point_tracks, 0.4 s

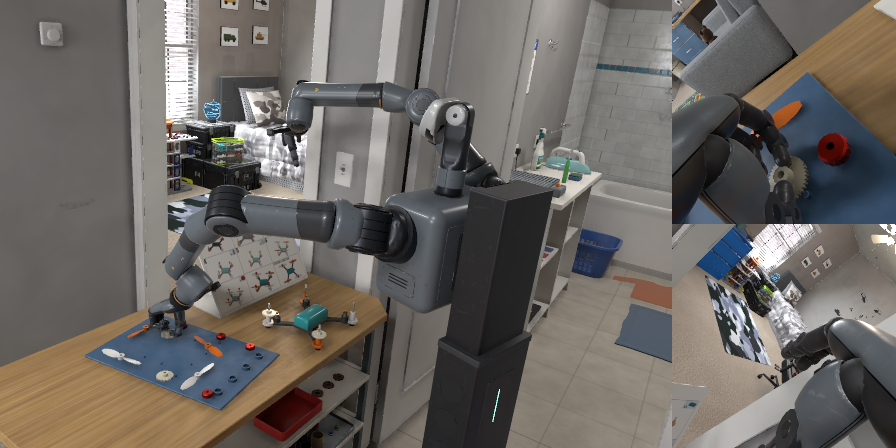R -138 -228 1746, 3 73 69, -26 -66 71, 96, tips 17 -13 122, 29 106 123, 6 107 125, -18 107 121. L -466 305 1530, -12 94 32, 88 24 -40, 4, tips 17 -31 107, 25 -59 109, 6 -43 74, -13 -40 66. Base. Camera 828, 8 -94 -32
0: (287.7, 118.4, 1.664)
1: (295.1, 161.5, 1.705)
2: (287.5, 140.9, 1.787)
3: (0.017, -0.013, 0.122)
4: (0.029, 0.106, 0.123)
5: (0.006, 0.107, 0.125)
6: (-0.018, 0.107, 0.121)
10: (167.6, 293.9, 1.492)
11: (170.1, 334.2, 1.526)
12: (163.6, 331.5, 1.535)
13: (0.017, -0.031, 0.107)
14: (0.025, -0.059, 0.109)
15: (0.006, -0.043, 0.074)
16: (-0.013, -0.040, 0.066)
base: (0.000, 0.000, 0.000)

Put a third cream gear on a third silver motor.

0: (287.7, 118.5, 1.664)
1: (295.1, 161.6, 1.705)
2: (287.5, 140.9, 1.787)
4: (0.029, 0.106, 0.124)
10: (167.6, 294.0, 1.491)
11: (169.6, 334.1, 1.526)
12: (164.1, 331.8, 1.534)
13: (0.018, -0.033, 0.106)
14: (0.024, -0.054, 0.107)
15: (0.006, -0.043, 0.071)
16: (-0.013, -0.040, 0.063)
